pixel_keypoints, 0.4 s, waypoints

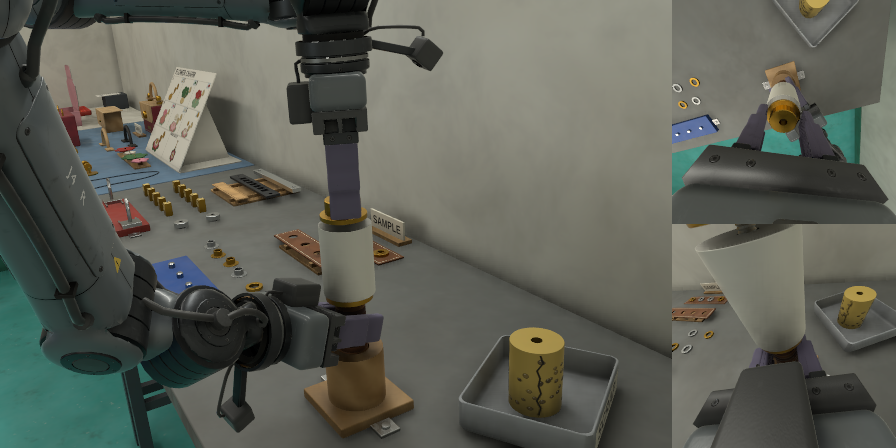R 21 105 671, 67 6 74, 72 18 -67, 34. L 8 -26 621, 7 94 32, 3 32 -95, 45. Base. Camera 417, -7 -94 -33

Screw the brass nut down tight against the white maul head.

R435656501504636495534653506 L498274500535465520481453482
